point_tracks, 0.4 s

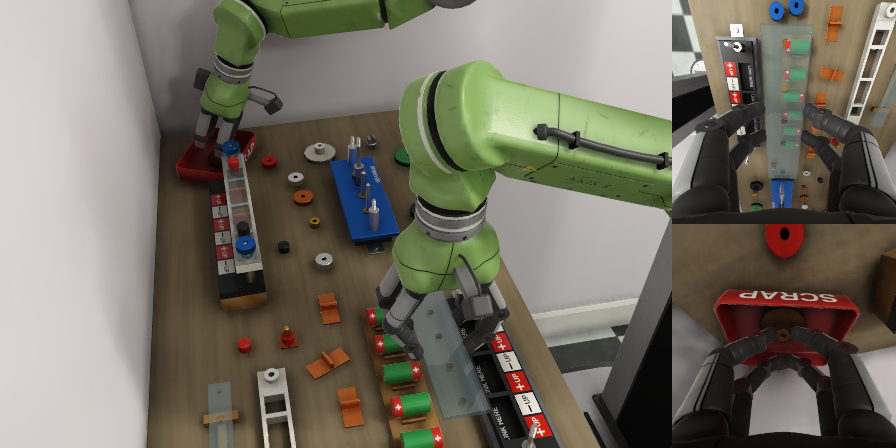R -209 -134 1150, -31 68 67, -18 65 -74, 11, tips 18 -14 146, 18 13 146, -18 5 145, -18 -6 145. L 103 109 680, 4 75 66, -98 14 -10, 38, tips 18 27 146, 18 -27 146, -18 -27 146, -18 27 146. Base. Camera 683, -3 -75 -66
0: (226.8, 87.7, 1.070)
1: (215.7, 139.6, 1.162)
2: (210.0, 149.8, 1.139)
3: (0.018, -0.014, 0.146)
4: (0.018, 0.013, 0.146)
5: (-0.018, 0.005, 0.145)
6: (-0.018, -0.006, 0.145)
10: (445.7, 244.1, 0.601)
11: (409.0, 334.8, 0.677)
12: (464.8, 325.8, 0.683)
13: (0.018, 0.027, 0.146)
14: (0.018, -0.027, 0.146)
15: (-0.018, -0.027, 0.146)
16: (-0.018, 0.027, 0.146)
base: (0.000, 0.000, 0.000)

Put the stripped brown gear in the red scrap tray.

0: (227.0, 88.1, 1.071)
1: (216.8, 138.0, 1.167)
2: (208.9, 152.1, 1.135)
3: (0.018, -0.022, 0.146)
4: (0.018, 0.021, 0.146)
5: (-0.018, 0.014, 0.146)
6: (-0.018, -0.015, 0.146)
10: (445.7, 243.8, 0.601)
11: (416.3, 333.3, 0.678)
12: (457.8, 326.6, 0.682)
13: (0.018, 0.011, 0.141)
14: (0.018, -0.007, 0.140)
15: (-0.018, -0.008, 0.141)
16: (-0.018, 0.007, 0.140)
